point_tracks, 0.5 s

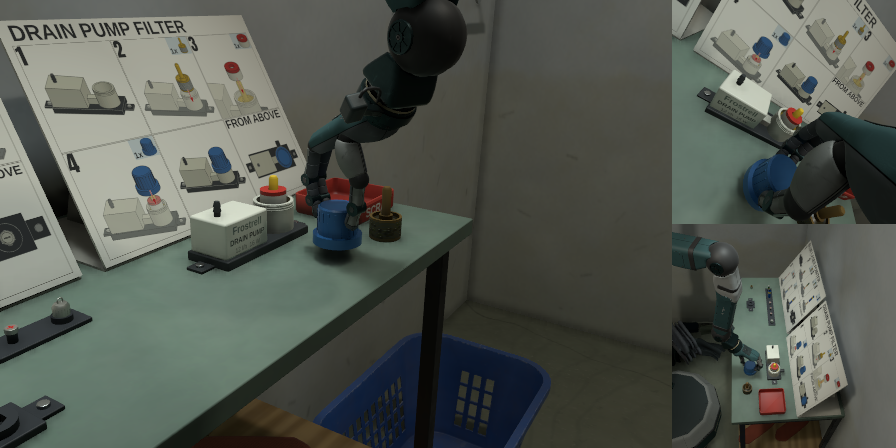R 0 -14 769, -2 94 34, -63 -27 73, 40, tips 15 19 124, 21 74 125, 4 74 125. Base. Camera 1122, 2 -94 -33
0: (337.2, 109.4, 0.728)
1: (351.4, 217.6, 0.747)
2: (319.5, 204.4, 0.790)
3: (0.015, 0.019, 0.124)
4: (0.021, 0.074, 0.125)
5: (0.004, 0.074, 0.125)
base: (0.000, 0.000, 0.000)

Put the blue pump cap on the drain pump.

0: (312.9, 32.3, 0.724)
1: (323.7, 141.8, 0.749)
2: (300.1, 134.9, 0.781)
3: (0.016, 0.035, 0.121)
4: (0.020, 0.064, 0.123)
5: (0.004, 0.068, 0.124)
